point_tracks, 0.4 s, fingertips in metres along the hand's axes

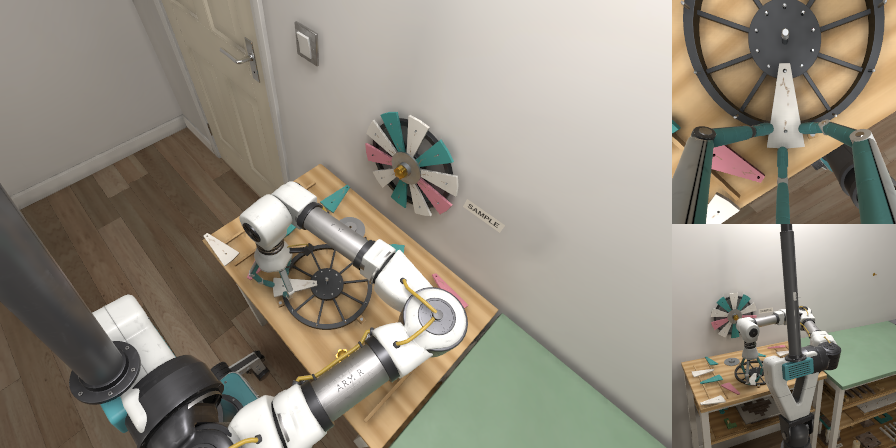R -147 161 902, -3 57 82, -41 74 -53, 36, tips 0 -23 197, 22 17 198, -20 9 197. Camera 867, 1 -56 -83
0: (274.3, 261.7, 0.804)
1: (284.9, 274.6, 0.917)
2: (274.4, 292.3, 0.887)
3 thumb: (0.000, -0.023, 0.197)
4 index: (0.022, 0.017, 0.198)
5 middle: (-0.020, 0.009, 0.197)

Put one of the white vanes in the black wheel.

0: (274.3, 261.7, 0.804)
1: (287.0, 271.1, 0.923)
2: (272.2, 296.0, 0.881)
3 thumb: (0.000, -0.036, 0.199)
4 index: (0.032, 0.018, 0.199)
5 middle: (-0.031, 0.018, 0.199)
